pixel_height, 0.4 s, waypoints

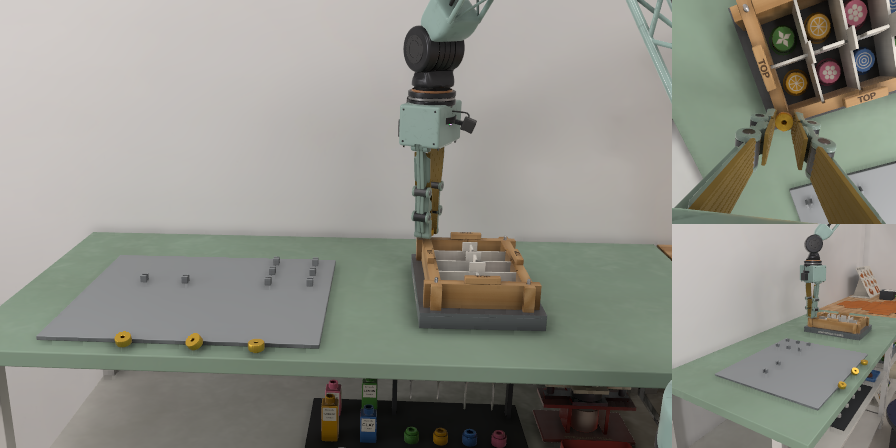R 180 426 1412, 0 100 1, -49 0 -87, 24. Base. Camera 530, 0 29 96, 100 0 0

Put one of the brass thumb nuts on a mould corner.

R426225102499575500476 B500500500
